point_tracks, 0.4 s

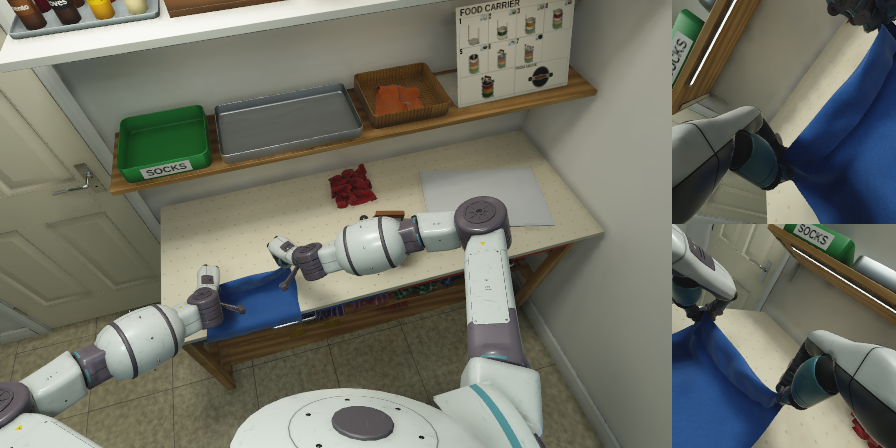R -179 126 1277, -12 43 89, -64 -72 26, 0, tips 18 47 155, 27 59 153, 6 60 154. L -416 212 1264, -35 41 84, 13 91 -39, 0, tips 22 -46 154, 32 -63 155, 6 -59 153. Base. Camera 2036, -2 -58 -81
0: (280.4, 247.6, 1.170)
1: (282.6, 263.4, 1.275)
2: (278.9, 258.9, 1.280)
3: (0.018, 0.047, 0.155)
4: (0.027, 0.059, 0.153)
5: (0.006, 0.060, 0.154)
10: (210.1, 277.0, 1.163)
11: (207.4, 290.9, 1.260)
12: (207.4, 284.9, 1.268)
13: (0.022, -0.046, 0.154)
14: (0.032, -0.063, 0.155)
15: (0.006, -0.059, 0.153)
base: (0.000, 0.000, 0.000)

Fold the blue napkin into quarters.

0: (282.2, 258.4, 1.172)
1: (285.3, 274.9, 1.275)
2: (281.5, 270.3, 1.281)
3: (0.024, 0.081, 0.141)
4: (0.029, 0.044, 0.146)
5: (0.007, 0.053, 0.149)
10: (210.1, 283.2, 1.167)
11: (208.7, 297.8, 1.264)
12: (208.8, 291.9, 1.273)
13: (0.025, -0.073, 0.143)
14: (0.028, -0.043, 0.146)
15: (0.006, -0.054, 0.150)
